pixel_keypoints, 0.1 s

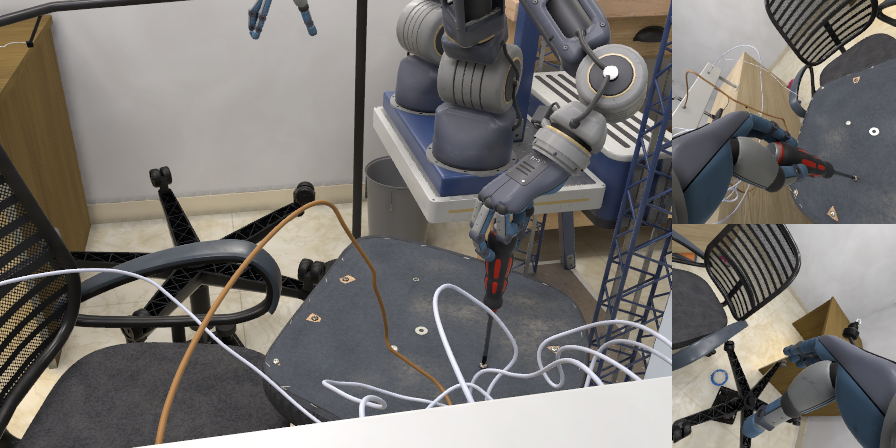R -91 -337 1221, 0 86 51, -98 9 -15, 81, tips 13 -10 103, 18 89 104, 3 90 105, -11 90 102. L 190 25 817, -4 87 49, 91 -17 38, 21, tips 12 -20 104, 20 -52 105, 5 -55 105, -8 -36 47. Camera 1289, 1 -86 -51

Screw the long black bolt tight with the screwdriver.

R445122500476210500419214500 L677391500670532493648528513t500478493i499504498m499516492
